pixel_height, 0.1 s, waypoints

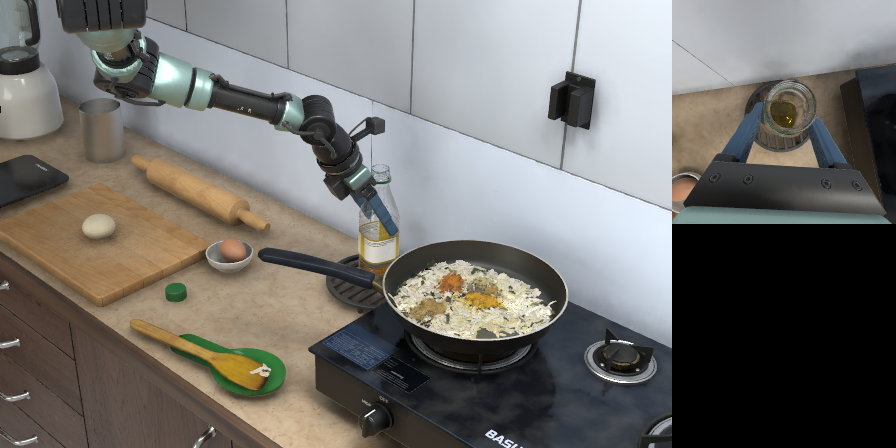R 71 858 1532, 42 87 27, 52 0 -85, 59. Camera 994, 0 49 87, 100 0 0

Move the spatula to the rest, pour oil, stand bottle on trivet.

R378224126501500500490
